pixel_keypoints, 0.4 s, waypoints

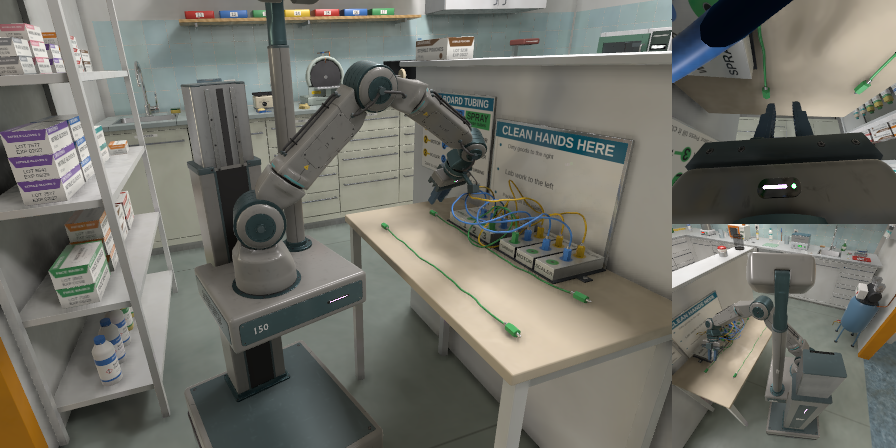R 309 -78 1241, -21 59 78, -87 25 -42, 24. Base. Camera 1193, -5 -93 -37

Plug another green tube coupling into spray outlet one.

R622441520610467526598470531 B500500500
